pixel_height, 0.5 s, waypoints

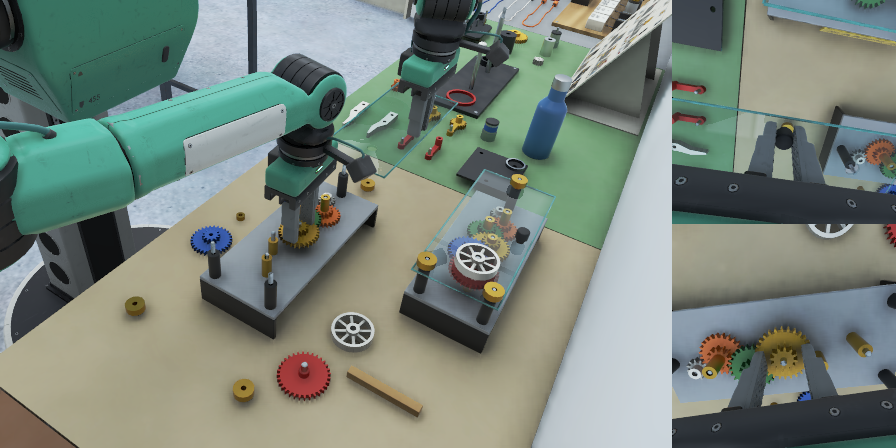R -8 523 598, 0 100 0, -47 0 -88, 36. L 171 455 780, 0 100 0, -52 0 -85, 17. Base. Camera 605, 6 65 75, 100 -9 0

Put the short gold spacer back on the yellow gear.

R276188116500501500489 L417124150500500500484 B500500500
